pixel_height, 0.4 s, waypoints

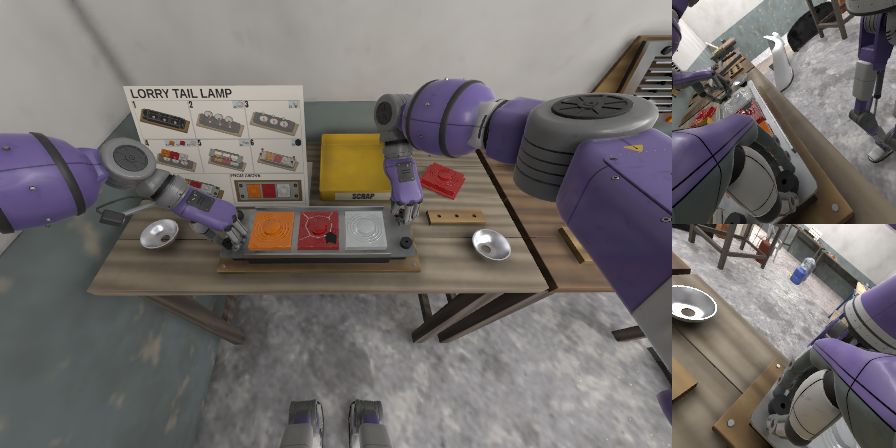R 155 453 358, -1 100 0, 21 0 -98, 18, tips 18 29 124, 24 63 125, 6 62 124, -10 42 57. L -238 453 275, -1 100 -1, -100 -1 10, 18, tips 14 -30 124, 24 -63 125, 6 -63 125, -10 -42 57. Base. Head 0 54. Camera 512, 0 81 58, 100 0 0

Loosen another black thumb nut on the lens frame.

R399212059500425500486t497520493i498490497m500492497r500500500 L227242058501424499486t504480494i498512496m499507497r500500500 B500500500 E500499
